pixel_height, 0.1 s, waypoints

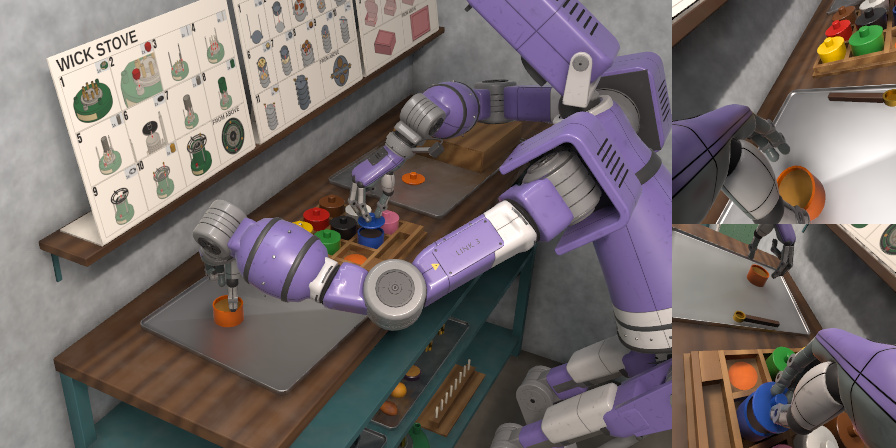R 78 839 1474, 0 100 0, -96 0 -29, 7, tips 15 36 124, 24 58 125, 6 57 125, -10 43 55. L -186 861 1228, 1 100 1, 25 1 -97, 63, tips 15 -8 125, 24 -85 126, 6 -85 126, -10 -40 66. Base. Camera 924, 0 51 86, 100 -1 0

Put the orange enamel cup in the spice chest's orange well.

R371216077500500500493t502516494i498491497m500495497r500500500 L227293059499499501501t499500500i500500500m500500500r500500499 B500500500
